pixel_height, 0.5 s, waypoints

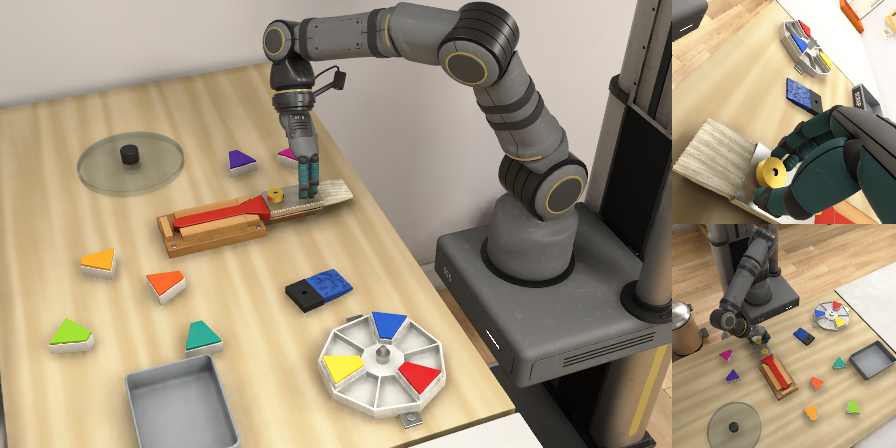R -42 794 1083, -1 100 1, 14 1 -99, 27, tips 12 19 104, 18 58 106, 3 59 105. Base. Camera 843, 0 63 78, 100 0 0

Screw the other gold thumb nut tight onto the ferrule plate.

R307184047499472499478t501510498i500492498m500496499 B500500500
